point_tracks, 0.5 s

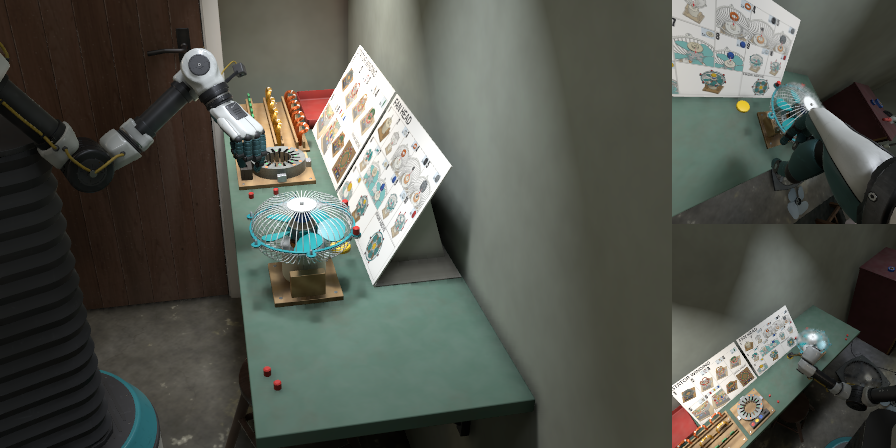R -185 -128 1504, 1 87 50, 82 28 -49, 13, tips 15 27 124, 15 67 125, 6 43 74, -10 41 66, -22 39 60. Base. Camera 848, -1 -87 -50
0: (244.5, 109.8, 1.445)
1: (242.6, 161.3, 1.512)
2: (254.4, 164.9, 1.496)
3: (0.015, 0.027, 0.124)
4: (0.015, 0.067, 0.125)
5: (0.006, 0.043, 0.074)
6: (-0.010, 0.041, 0.066)
7: (-0.022, 0.039, 0.060)
base: (0.000, 0.000, 0.000)

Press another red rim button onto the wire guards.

0: (244.4, 128.8, 1.341)
1: (243.9, 183.9, 1.407)
2: (256.6, 187.5, 1.390)
7: (-0.021, 0.039, 0.060)
